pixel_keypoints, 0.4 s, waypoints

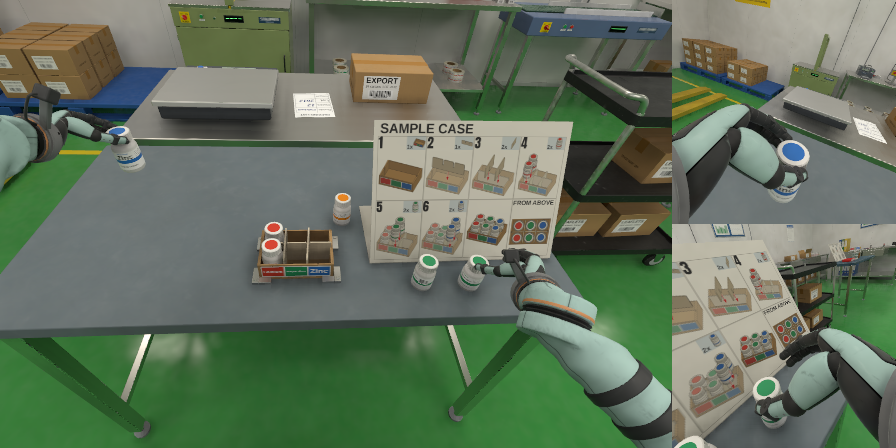R 294 68 613, -38 -7 92, 89 -28 35, 56, tips 12 5 104, 18 73 105, 4 73 105. L -385 -158 578, 56 -1 83, 71 51 -48, 33, tips 12 -14 105, 17 -59 105, 3 -60 105. Base. Head -18 36. Camera 570, 5 -72 -70

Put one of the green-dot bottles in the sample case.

R699578572630566565655550556t500506500i500494500m500495500 L188337502284370508276357495t501477495i500513496m501509497 B500500500
